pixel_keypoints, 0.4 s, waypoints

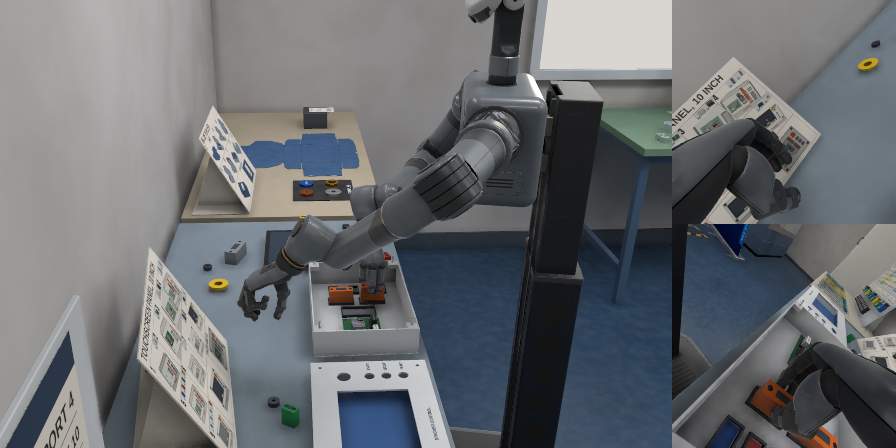R 95 158 1796, -5 89 46, 9 46 -88, 17, tips 17 30 123, 25 64 124, 6 64 124, -14 43 56. L -149 189 1502, 0 91 41, 99 6 -13, 30, tips 17 -23 123, 26 -70 125, 6 -70 125, -13 -40 67. Base. Camera 928, 1 -91 -41

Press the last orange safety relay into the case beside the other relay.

R537528506535588498536595505t502519494i499491497m500491496r500500500 L428556500t500501500i500500500r500500500 B500500500
